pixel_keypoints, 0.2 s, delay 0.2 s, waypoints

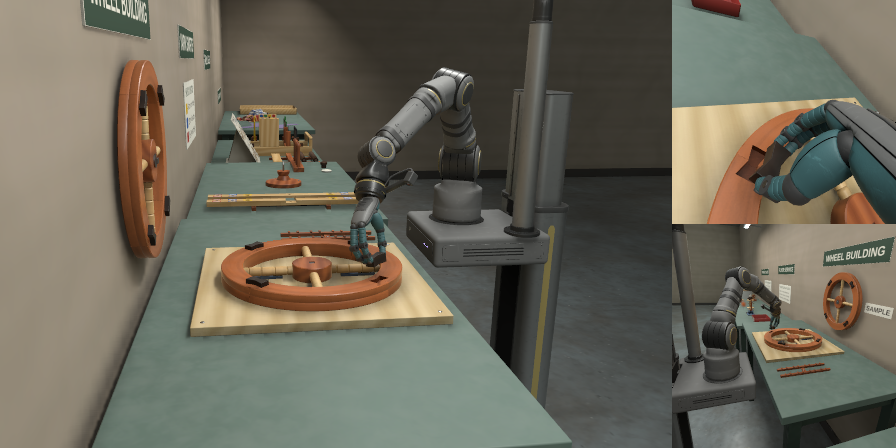R 76 60 1214, 27 96 9, -65 25 -72, 34, tips 13 15 104, 18 61 105, 4 62 105. Base. Camera 463, 1 -97 -26

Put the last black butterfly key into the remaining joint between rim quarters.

R525474488548557485537566492t502528492i499481495m500489497 B500500500
